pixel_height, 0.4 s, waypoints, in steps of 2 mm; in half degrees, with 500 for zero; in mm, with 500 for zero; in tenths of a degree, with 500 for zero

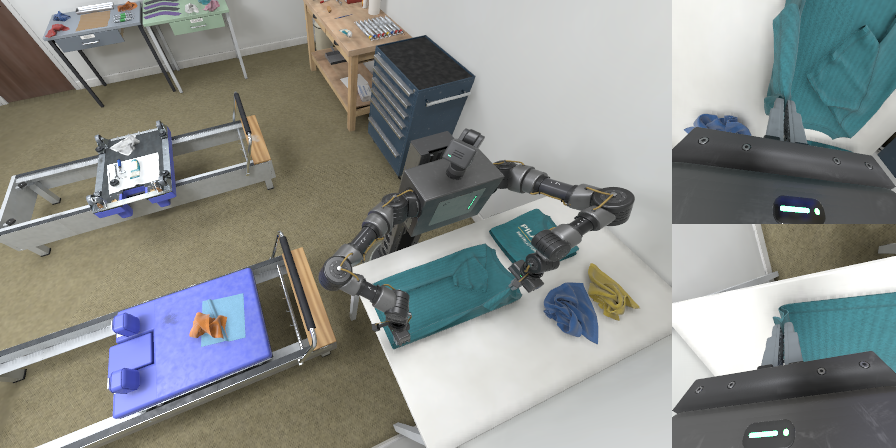R 225 1218 221, 11 95 -29, -35 31 88, 4. L 701 1108 408, 2 100 -5, -37 6 93, 4. Base. Camera 2081, -2 84 54, 100 2 0

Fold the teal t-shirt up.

R394335429491499496499 L502274479498482500499 B500500500
